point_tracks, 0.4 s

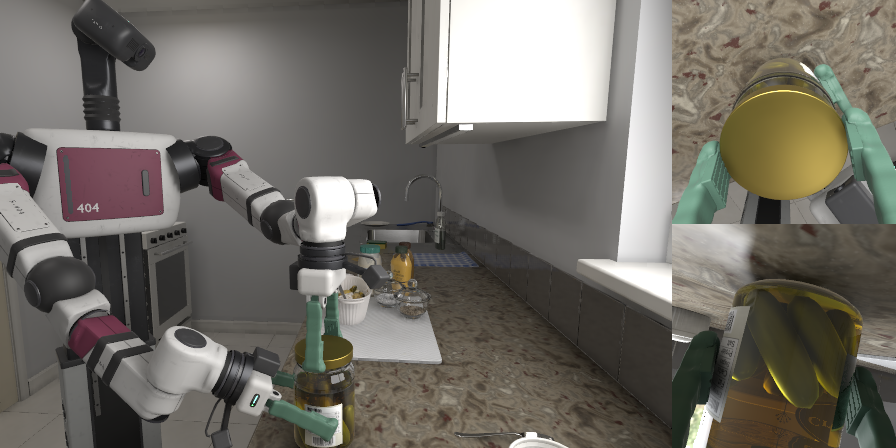R -26 267 597, 86 43 28, -24 -14 96, 90. L -17 176 586, 1 99 14, -26 14 -96, 81. Camera 401, 0 -99 -14
0: (241.9, 378.3, 0.564)
1: (325.5, 428.5, 0.545)
2: (310.3, 385.7, 0.650)
10: (321.9, 263.8, 0.569)
11: (312.0, 361.6, 0.538)
12: (332.2, 331.5, 0.635)

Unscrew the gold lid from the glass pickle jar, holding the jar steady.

0: (242.2, 376.7, 0.565)
1: (324.1, 422.1, 0.555)
2: (311.6, 387.8, 0.641)
10: (320.4, 262.4, 0.570)
11: (335.0, 356.0, 0.548)
12: (309.1, 333.4, 0.624)
